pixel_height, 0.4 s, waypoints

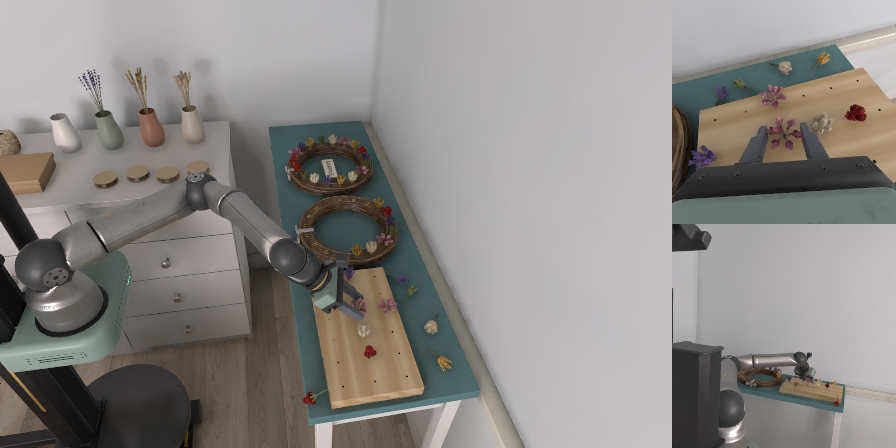R 71 860 669, 71 71 -3, -4 0 -100, 46. Base. Camera 928, 2 67 74, 100 -2 0

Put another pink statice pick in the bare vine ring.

R359278133500500500498 B500500500
